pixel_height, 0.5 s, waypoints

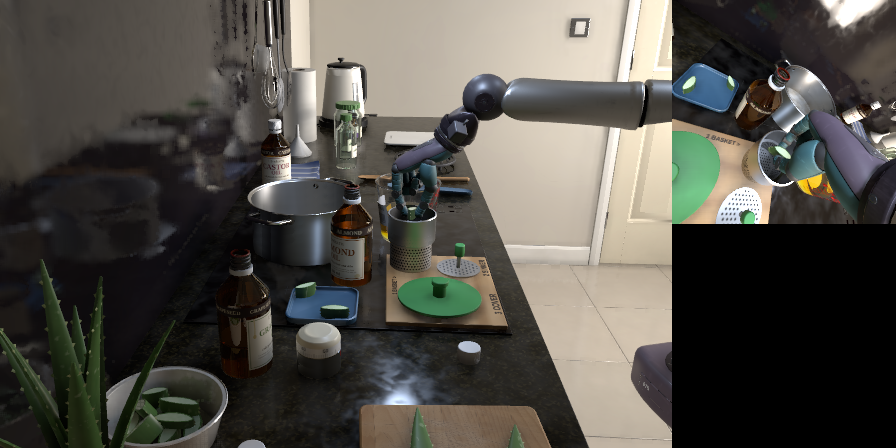R 136 400 1090, 0 100 0, -94 0 34, 2, tips 15 34 124, 16 59 126, 7 44 68, -10 41 61, -21 40 55. Base. Camera 520, 0 37 93, 100 0 0

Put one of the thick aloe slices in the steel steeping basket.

R410220098500500500505t500496500i500504500m500500500r500500500l501500501
